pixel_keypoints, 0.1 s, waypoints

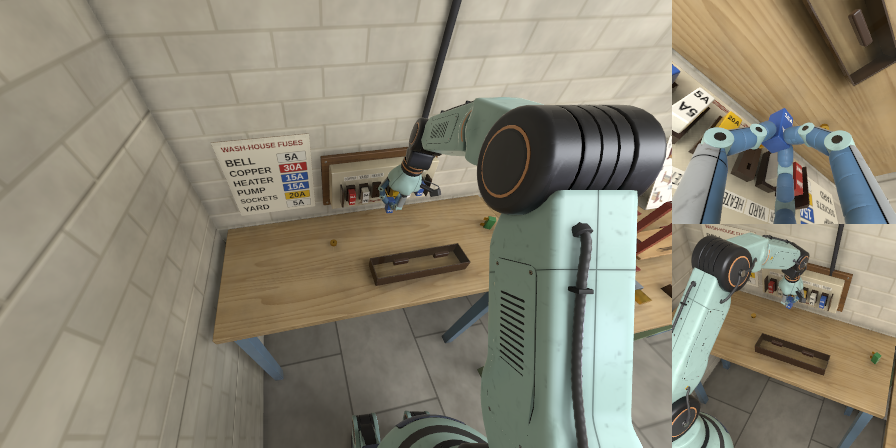R 177 -68 763, -15 52 84, -85 36 -38, 13, tips 0 -18 145, 7 4 141, -14 10 145. Base. Head -3 48. Camera 1535, 0 -67 -75

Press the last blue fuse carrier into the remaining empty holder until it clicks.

R562423514551457516542465507t500528482i479488483m527473474 B500500500
